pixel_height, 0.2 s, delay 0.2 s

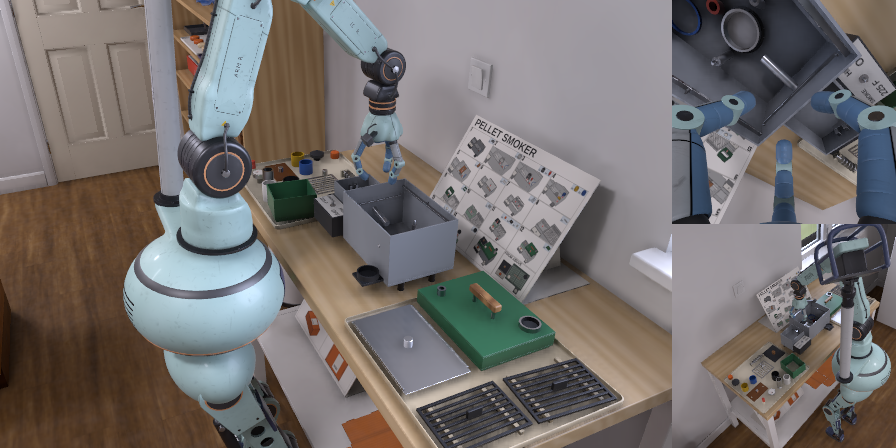R 101 592 1269, 1 100 0, -59 1 81, 58, tips 0 -38 146, 32 18 146, -32 18 147. Base. Camera 786, 0 50 87, 100 1 0

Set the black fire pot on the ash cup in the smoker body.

R348163177501532501505t500498500i502502500m497502500 B500500500
